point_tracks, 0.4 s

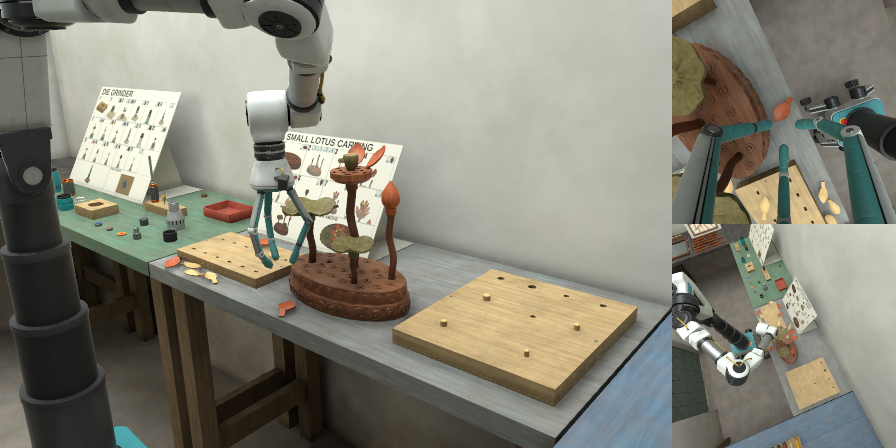R -114 69 1218, 6 96 27, -99 1 16, 40, tips 0 -26 199, 23 13 200, -23 13 199. Base. Camera 543, -4 -95 -31
0: (273.0, 199.3, 1.186)
1: (292.7, 257.6, 1.213)
2: (263.7, 257.7, 1.223)
3: (0.000, -0.026, 0.199)
4: (0.023, 0.013, 0.200)
5: (-0.023, 0.013, 0.199)
base: (0.000, 0.000, 0.000)

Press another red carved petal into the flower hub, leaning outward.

0: (270.1, 231.5, 1.195)
1: (290.2, 288.1, 1.225)
2: (262.1, 287.2, 1.239)
4: (0.023, 0.013, 0.199)
